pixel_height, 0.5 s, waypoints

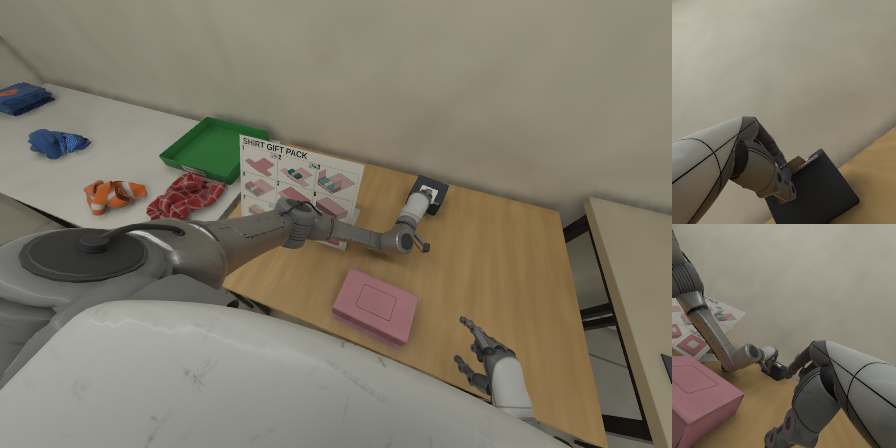R 285 574 61, -14 77 62, 16 -60 78, 52, tips 11 4 134, 16 97 136, 7 47 80, -11 44 72. L 316 626 525, 41 56 72, -28 83 -48, 0, tips 19 -45 121, 19 -57 124, 7 -48 72, -11 -44 63. Base. Head 21 56. Camera 706, 0 83 56, 100 0 0

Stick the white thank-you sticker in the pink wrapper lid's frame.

R461340132500500500499t500500500i500500500m500500500r500500500 L424196099500500500500t501493497i502511494m500499496r500498497 B500500500
